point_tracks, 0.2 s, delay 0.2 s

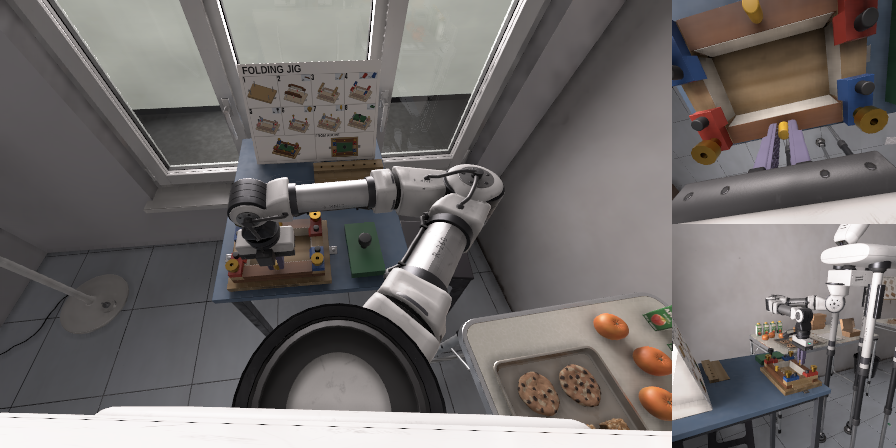R -142 94 615, 1 58 82, 100 -8 5, 14. Base. Head 1 55. Camera 632, 0 -58 -82
0: (263.3, 235.6, 0.517)
1: (267.9, 263.4, 0.615)
2: (282.2, 262.2, 0.616)
base: (0.000, 0.000, 0.000)
head: (0.022, 0.958)

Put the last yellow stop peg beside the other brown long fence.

0: (264.0, 237.3, 0.523)
1: (271.3, 264.3, 0.620)
2: (279.7, 263.6, 0.621)
